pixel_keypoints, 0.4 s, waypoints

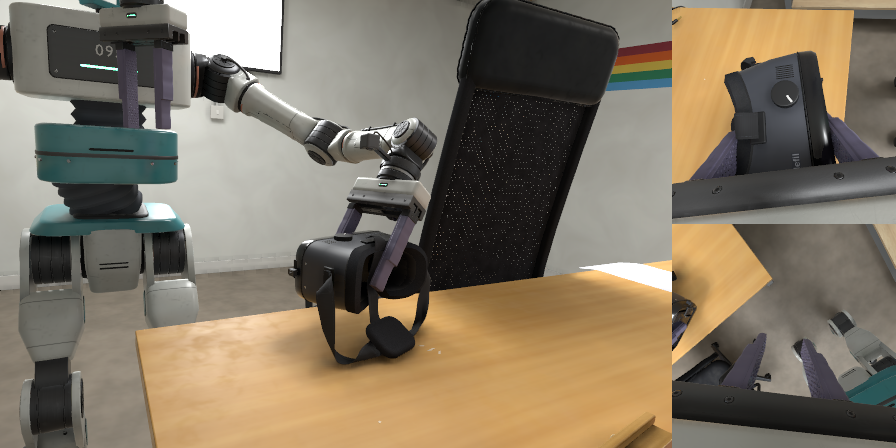R -301 -164 706, -4 98 17, -95 -9 31, 51. L 27 79 693, -42 86 -28, -72 -12 69, 92. Camera 294, 6 -98 -19

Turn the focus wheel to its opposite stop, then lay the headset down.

R321226439342347416316354433 L509427440456525406511529419
